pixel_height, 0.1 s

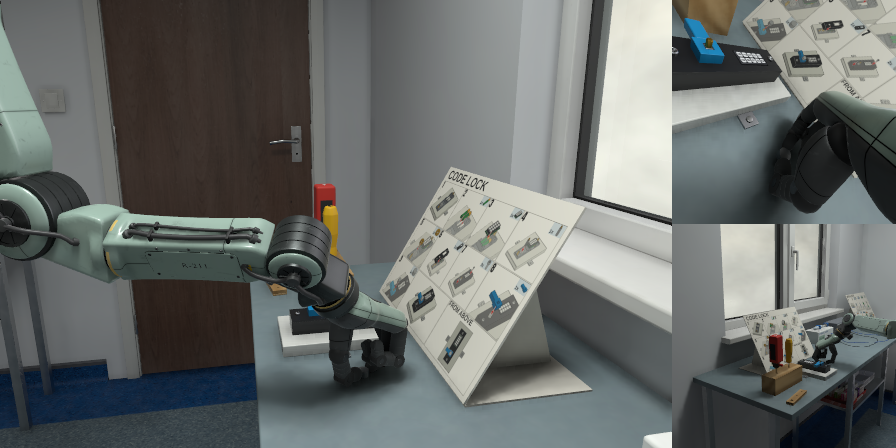R 40 401 676, 2 100 1, 76 -2 65, 4, tips 22 39 128, 24 72 130, 8 52 82, -13 49 72. Base. Camera 398, 0 24 97, 100 1 0

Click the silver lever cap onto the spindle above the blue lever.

R365377000500500500497t501502499i501498499m500501497r500501499 B500500500
